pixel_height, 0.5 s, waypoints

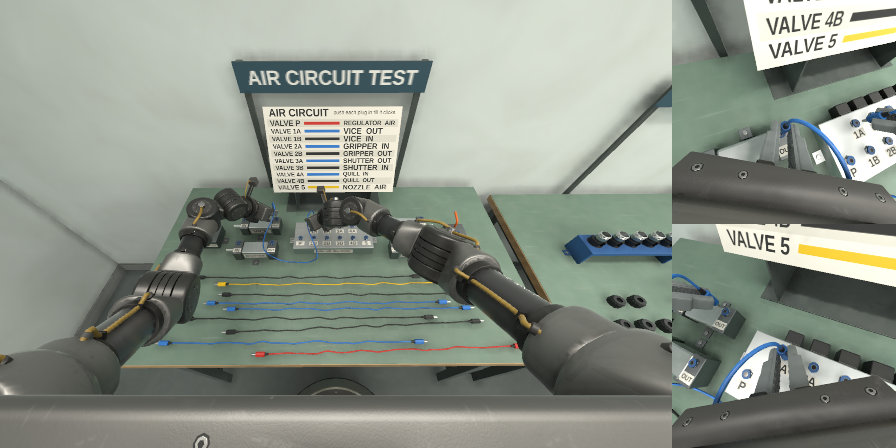R -75 685 562, -36 77 53, 82 -1 57, 12. L -234 676 595, 33 77 55, 86 0 -51, 12. Base. Head 0 52. Camera 777, 0 78 62, 100 0 0

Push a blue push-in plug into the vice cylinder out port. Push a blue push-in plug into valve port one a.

R314221078500500500488 L272213087500500500489 B501500500
